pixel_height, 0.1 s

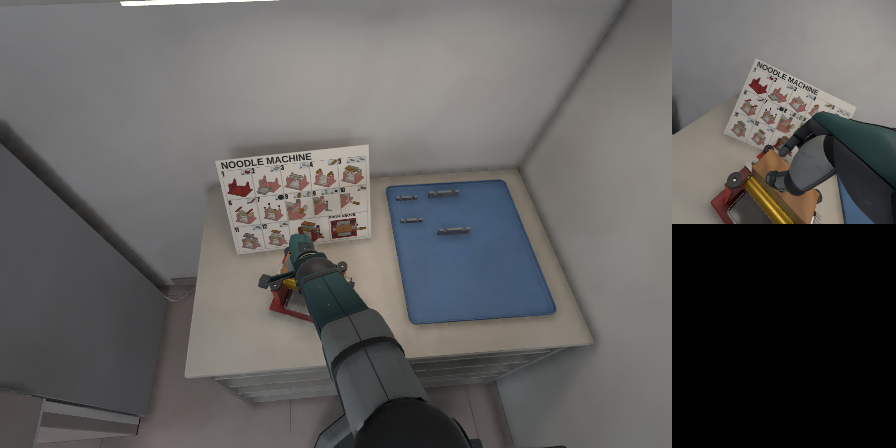R -101 773 371, -29 96 3, 2 -2 100, 15, tips 15 27 124, 15 68 125, 7 44 70. Base. Camera 1012, 0 85 53, 100 0 0

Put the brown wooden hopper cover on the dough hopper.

R274268247500484493501t500500500i500499500m500500504 B500500500
